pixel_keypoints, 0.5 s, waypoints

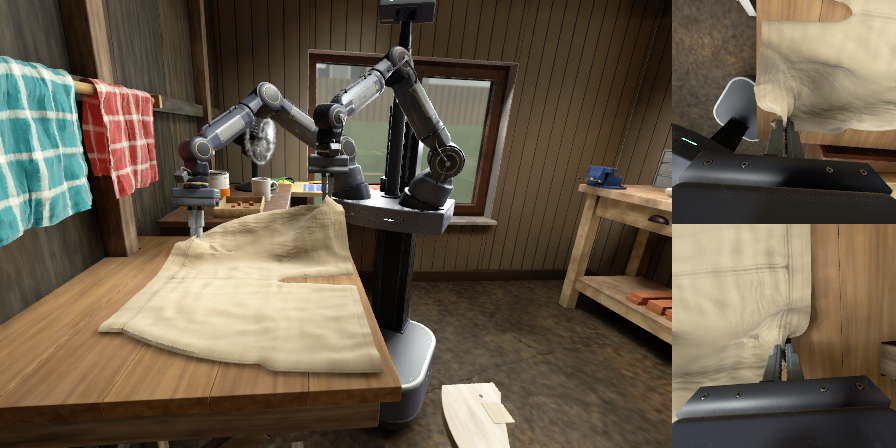R -382 25 857, -1 100 4, -99 -1 -11, 6. L -27 -77 915, -4 95 30, -99 -1 -11, 4. Base. Camera 1156, 4 -96 -28

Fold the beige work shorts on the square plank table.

R358437475366505480353505479 L495375431490441441496441440 B500500500
